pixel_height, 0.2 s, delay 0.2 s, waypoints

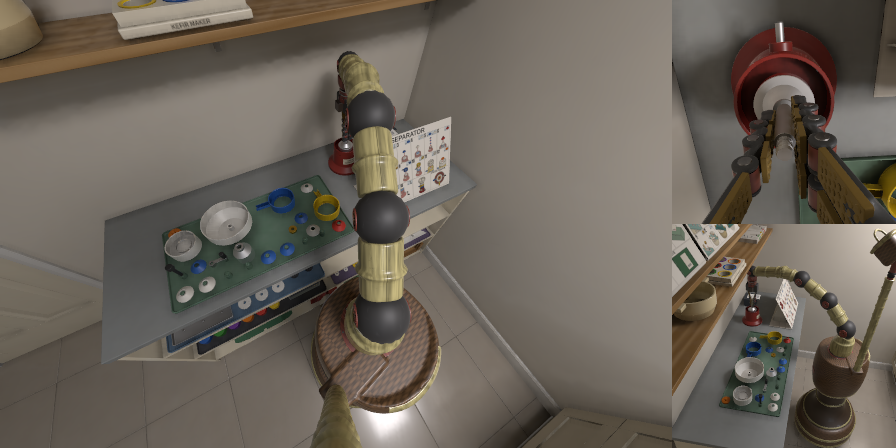R 45 647 874, 0 100 0, 45 0 -90, 14. Base. Camera 821, 0 85 53, 100 0 0

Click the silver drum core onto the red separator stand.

R345137158500499501486 B500500500
